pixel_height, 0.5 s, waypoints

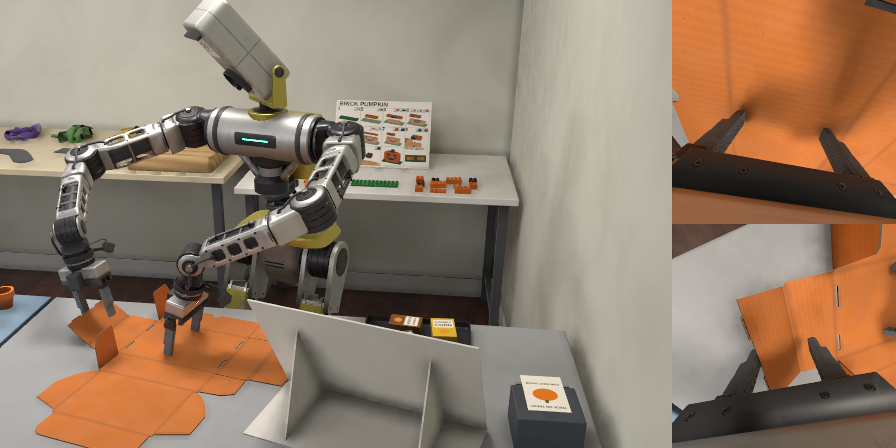R -568 805 1500, 22 97 -8, 91 -24 -33, 65. L -357 836 1433, -20 98 8, -35 0 -94, 104. Base. Camera 853, 0 36 93, 100 0 0

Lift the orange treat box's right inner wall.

R099307059492500477473 L181340008501500500500 B500500500
